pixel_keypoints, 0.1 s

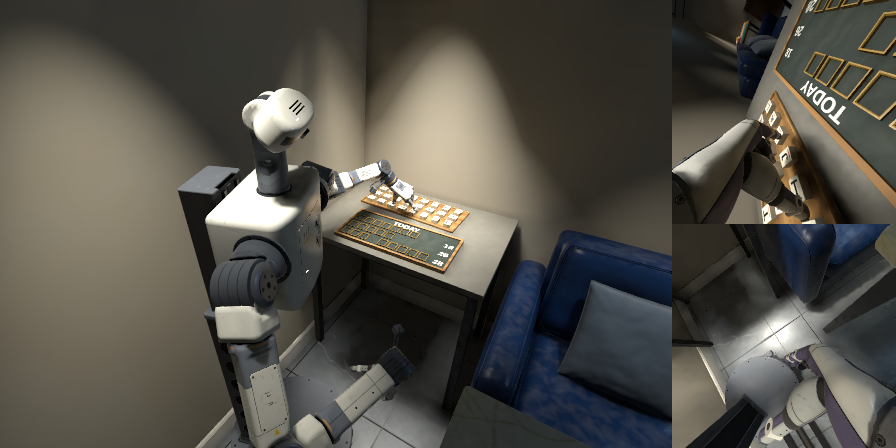R 94 438 1062, -64 30 71, 73 53 43, 96, tips 15 -12 123, 21 106 124, 4 106 125, -13 107 122, -28 104 102. L 319 -81 1700, 26 58 77, -79 -32 51, 72, tips 15 12 123, 16 -105 124, 6 -43 75, -10 -40 66, -21 -39 60. Base. Camera 1672, -2 -84 -54

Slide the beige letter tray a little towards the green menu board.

R563725501517715501545736501 L564448501t500500500i500500500m500500500r500500500l500500500 B500500500
